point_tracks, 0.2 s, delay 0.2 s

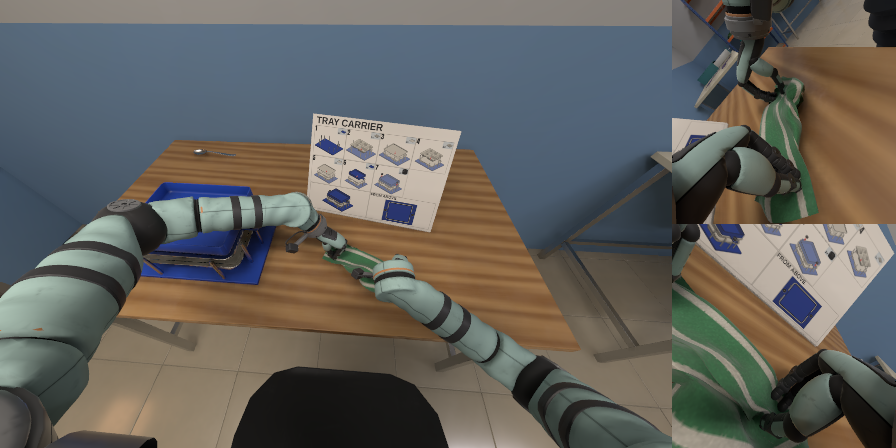R 154 142 612, 2 60 80, 53 -69 50, 14, tips 13 19 105, 18 47 105, 3 44 106. L -6 92 651, -4 62 78, -100 -8 2, 0, tips 12 -33 106, 18 -41 105, 3 -39 106. Base. Head 4 44. Camera 582, -1 -63 -78
0: (400.7, 253.4, 0.517)
1: (388.9, 280.0, 0.604)
2: (393.9, 270.1, 0.621)
3: (0.013, 0.019, 0.105)
4: (0.018, 0.047, 0.105)
5: (0.003, 0.044, 0.106)
10: (334.4, 230.0, 0.557)
11: (329.5, 254.3, 0.651)
12: (336.3, 254.9, 0.650)
13: (0.012, -0.033, 0.106)
14: (0.018, -0.041, 0.105)
15: (0.003, -0.039, 0.106)
base: (0.000, 0.000, 0.000)
head: (0.071, 0.769)

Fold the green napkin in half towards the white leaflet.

0: (400.0, 255.0, 0.521)
1: (389.5, 279.1, 0.612)
2: (392.5, 273.3, 0.622)
3: (0.014, 0.040, 0.100)
4: (0.017, 0.037, 0.102)
5: (0.004, 0.039, 0.103)
10: (334.5, 229.9, 0.557)
11: (329.5, 254.2, 0.651)
12: (336.4, 254.8, 0.651)
13: (0.015, -0.055, 0.098)
14: (0.016, -0.028, 0.099)
15: (0.004, -0.032, 0.102)
head: (0.068, 0.769)
